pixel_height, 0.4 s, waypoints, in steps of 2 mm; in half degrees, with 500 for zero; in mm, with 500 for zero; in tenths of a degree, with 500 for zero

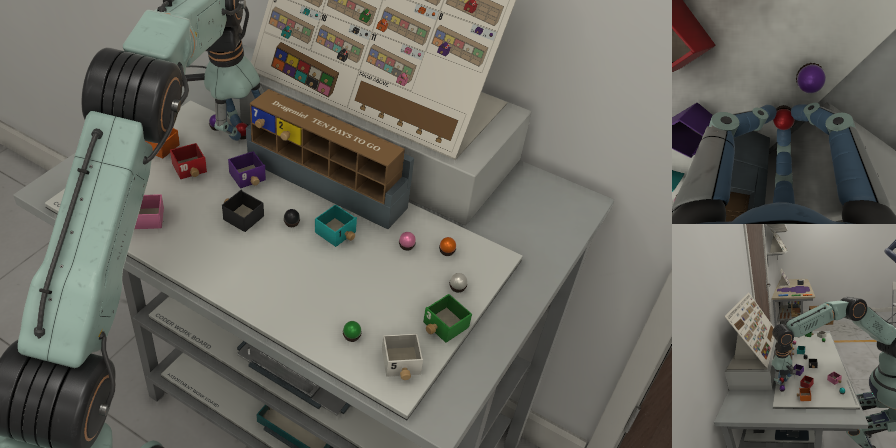R -144 898 1166, 11 99 3, 48 -8 87, 21, tips 0 -19 146, 16 9 147, -16 9 147. Base. Camera 1732, 2 70 72, 100 -3 0

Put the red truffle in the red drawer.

R235111435500502500485t500505498i493496497m508496496 B500500500
